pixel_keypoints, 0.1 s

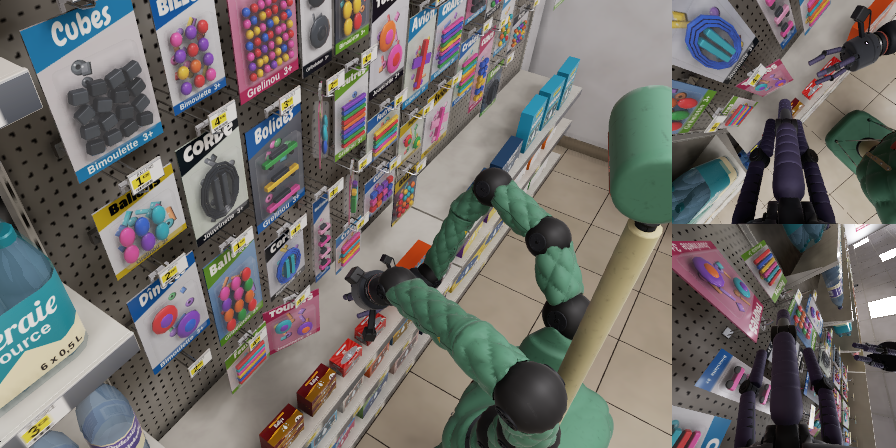R 62 217 1586, -86 27 -43, 50 59 -63, 58. L 42 161 1342, -31 17 93, 87 -34 35, 24. Camera 1557, 0 -73 -69

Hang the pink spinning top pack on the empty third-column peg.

R564601494520605496538639491 L536597500525597500509607500
